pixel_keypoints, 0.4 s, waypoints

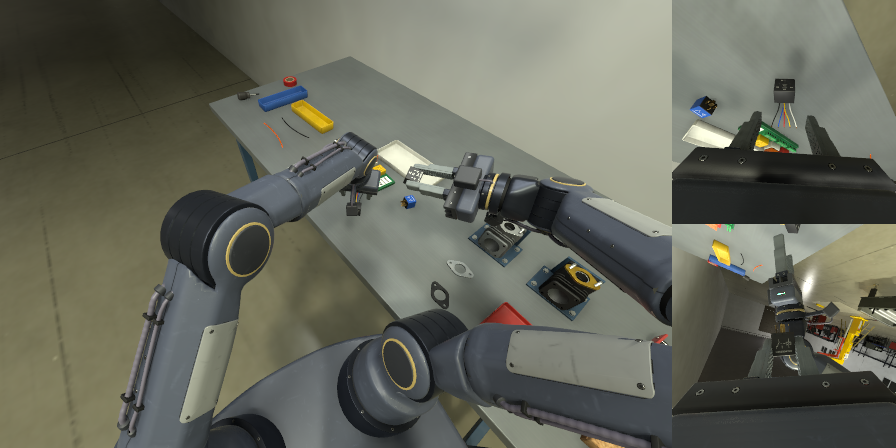R 157 -91 533, -80 -28 54, -43 88 -18, 27. L 55 -84 743, 9 22 97, -98 -16 12, 58. Camera 628, 0 -60 -80

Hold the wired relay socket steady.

R646450498582422488577436497 L518429508505451507533457507
